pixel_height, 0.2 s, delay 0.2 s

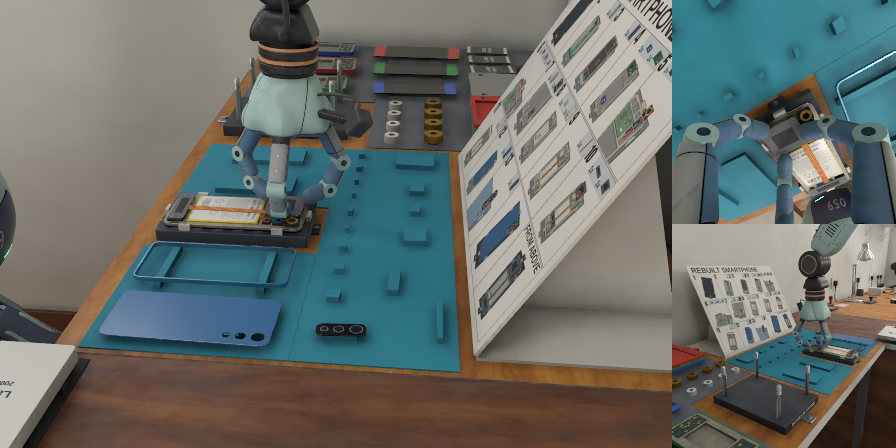R -55 377 744, -4 100 -4, -92 -5 -40, 38, tips 0 -26 133, 23 13 132, -24 15 133. Base. Camera 399, 0 47 88, 100 0 0

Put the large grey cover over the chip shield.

R286204022500500500513t500493502i506504503m495502502 B500500500
